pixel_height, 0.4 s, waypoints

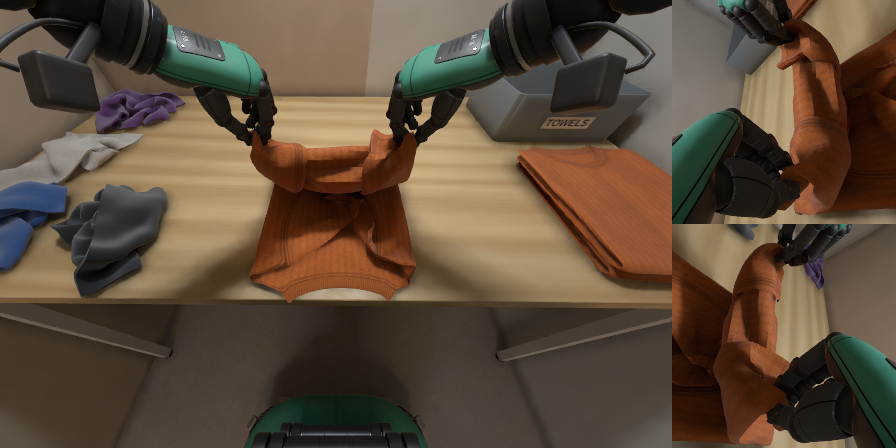R 108 180 305, 4 95 32, -92 -9 37, 1, tips 14 38 125, 21 55 126, 4 53 128, -12 47 121, -28 49 109. L -118 177 304, -3 95 32, -92 9 -37, 0, tips 14 -39 125, 20 -55 126, 2 -52 127, -12 -47 121, -28 -49 110. Base. Head 0 34. Camera 347, 0 78 62, 100 0 0

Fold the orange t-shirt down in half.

R409168139496497501499t507547472i498476487m501482490r500500500l500500500 L254167141496502499500t508454472i500525488m503516491r500500500l500499500 B500500500 E501500
